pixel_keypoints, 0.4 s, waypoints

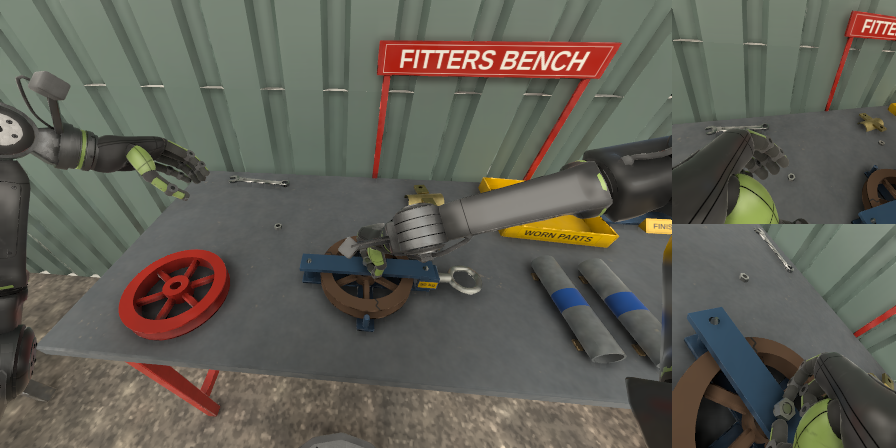R 74 92 557, 0 75 66, -30 -63 72, 11, tips 18 29 106, 18 64 108, 6 45 63, -10 43 56, -22 42 50. L -272 -79 466, 67 58 46, -7 67 -74, 58, tips 15 -10 124, 21 -83 125, 4 -83 125, -12 -84 122, -27 -86 109. Base. Head -7 42. Camera 495, 0 -74 -67

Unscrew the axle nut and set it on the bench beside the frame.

R536501494526569493534552497t500499500i499502500m500499506r500498506l501498505 L289366501345453505365422496t500500500i500500501m500499500r500500500 B500500500 E504502
